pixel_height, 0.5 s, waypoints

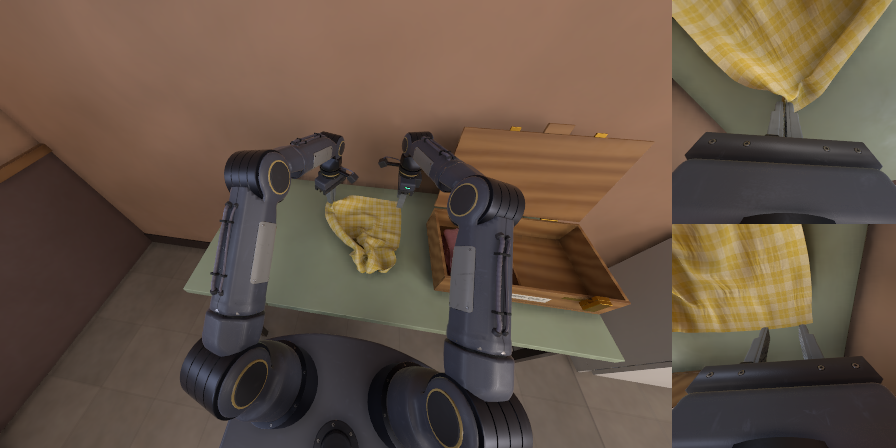R 233 588 575, 0 100 -1, 19 1 98, 42. L -18 597 587, 0 100 0, -65 0 -76, 2. Base. Camera 651, 0 79 62, 100 0 0

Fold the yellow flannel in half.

R397202027501497500503 L330198054500500500503 B500500500
